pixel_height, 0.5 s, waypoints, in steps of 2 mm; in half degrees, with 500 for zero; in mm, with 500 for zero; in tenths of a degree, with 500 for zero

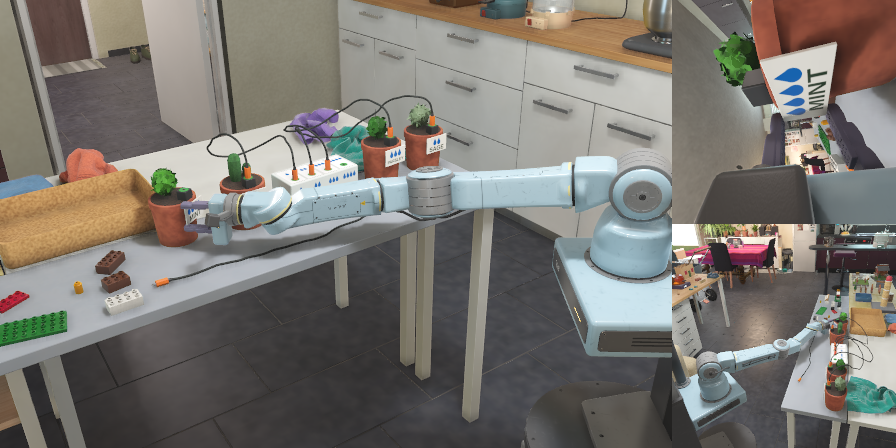R -340 625 1294, -99 -1 14, -1 100 0, 42. Base. Camera 1484, -2 46 89, 100 4 0

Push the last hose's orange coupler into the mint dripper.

R195209430501501499495 B500500500
